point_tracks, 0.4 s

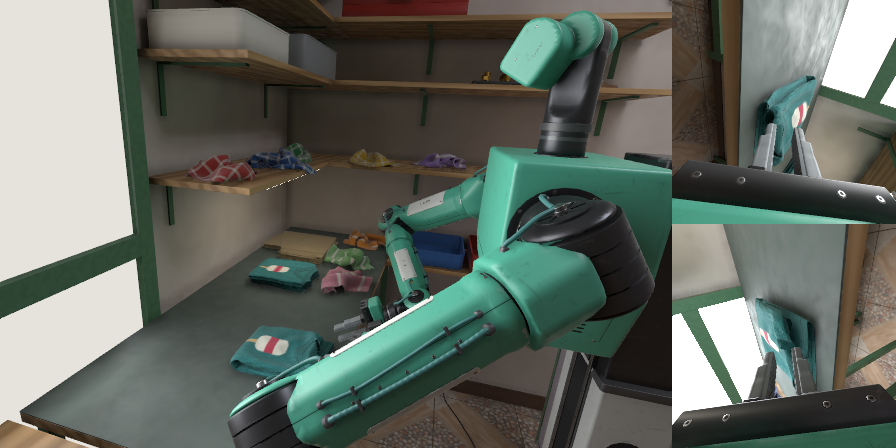R 13 275 940, -92 34 16, 37 91 19, 20. L -10 309 818, -84 26 48, -37 -92 -15, 20. Base. Camera 1387, 5 -96 -28
0: (385.1, 317.6, 0.920)
1: (337.2, 325.1, 0.936)
2: (343.0, 338.6, 0.943)
10: (379.1, 359.1, 0.760)
11: (326.9, 355.8, 0.815)
12: (333.7, 371.4, 0.821)
base: (0.000, 0.000, 0.000)

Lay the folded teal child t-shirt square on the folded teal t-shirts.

0: (388.8, 312.8, 0.913)
1: (341.1, 322.1, 0.931)
2: (347.5, 335.6, 0.938)
10: (382.1, 353.7, 0.754)
11: (329.9, 353.1, 0.810)
12: (337.4, 368.7, 0.815)
